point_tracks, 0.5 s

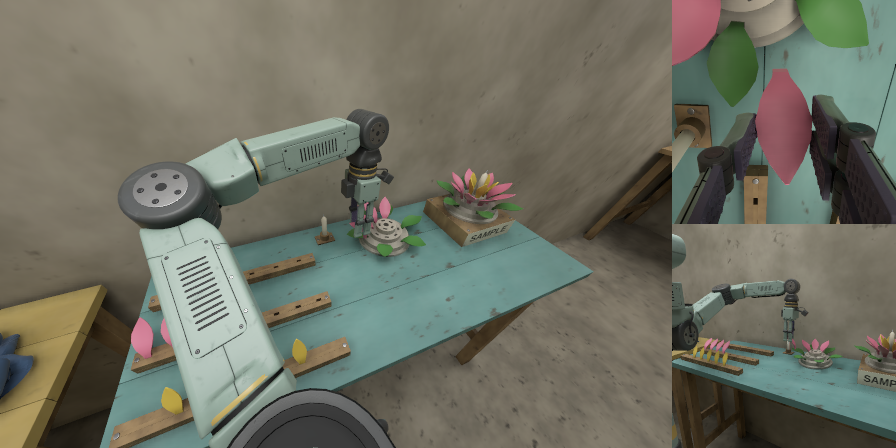R 59 1 608, -1 80 61, 40 56 -72, 37. Base. Camera 1349, 0 -76 -65
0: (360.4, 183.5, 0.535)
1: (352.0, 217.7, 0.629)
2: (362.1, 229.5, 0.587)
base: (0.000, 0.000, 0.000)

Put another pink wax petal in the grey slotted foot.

0: (376.4, 179.6, 0.567)
1: (364.9, 213.7, 0.657)
2: (379.6, 222.3, 0.623)
